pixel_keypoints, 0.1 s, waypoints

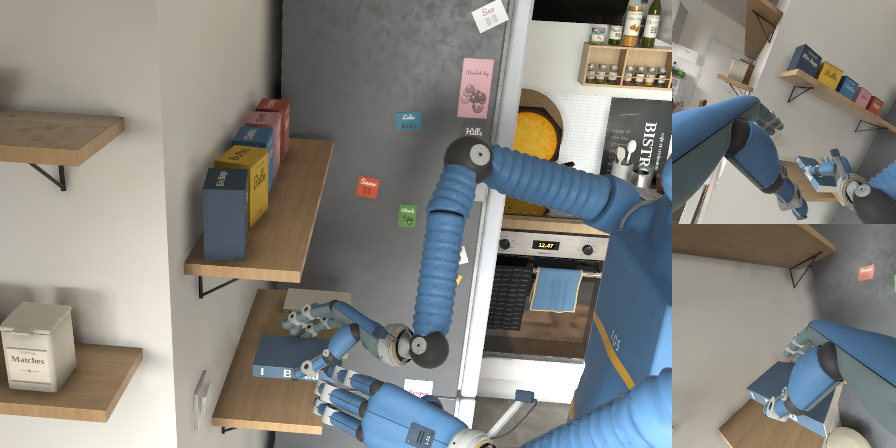R -84 285 1616, -84 50 22, -19 -65 74, 116, tips 32 15 201, 37 156 200, 7 156 200, -26 151 194. L 75 303 1279, -23 3 97, 91 36 20, 154, tips 26 17 196, 37 -167 199, 7 -168 200, -22 -169 194. Camera 992, 5 -92 -38

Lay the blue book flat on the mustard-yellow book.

R509624542470690546463631537t498516500i500500500m500500500r503488501 L562774501584774501497728501
